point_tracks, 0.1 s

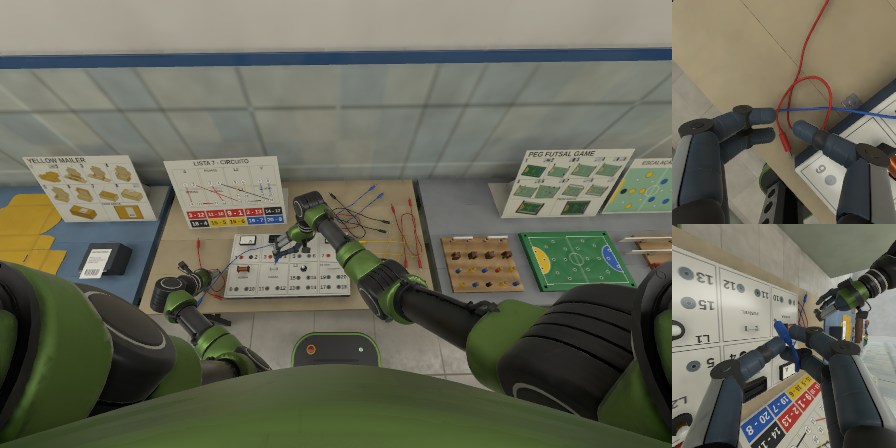R -197 102 902, -71 62 34, -61 -29 -74, 0, tips 0 -7 143, 12 13 147, -12 1 143. L -481 220 941, -32 29 90, 71 -56 43, 16, tips 0 17 129, 12 -16 130, -12 -16 130. Base. Head 0 62. Camera 1004, 0 -47 -88
0: (301.5, 231.4, 0.861)
1: (280.8, 252.8, 0.910)
2: (276.4, 251.7, 0.895)
3: (0.000, -0.007, 0.143)
4: (0.012, 0.013, 0.147)
5: (-0.012, 0.001, 0.143)
10: (197.5, 280.2, 0.833)
11: (207.4, 280.1, 0.949)
12: (198.4, 286.6, 0.933)
13: (0.000, 0.017, 0.129)
14: (0.012, -0.016, 0.130)
15: (-0.012, -0.016, 0.130)
base: (0.000, 0.000, 0.000)
head: (0.000, 1.082)

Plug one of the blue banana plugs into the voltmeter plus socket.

0: (301.5, 231.4, 0.861)
1: (280.8, 252.8, 0.910)
2: (276.4, 251.6, 0.895)
3: (0.000, 0.002, 0.139)
4: (0.012, 0.000, 0.142)
5: (-0.012, 0.000, 0.142)
10: (199.4, 284.9, 0.841)
11: (214.4, 287.9, 0.956)
12: (208.0, 296.4, 0.940)
14: (0.012, -0.015, 0.131)
15: (-0.012, -0.015, 0.130)
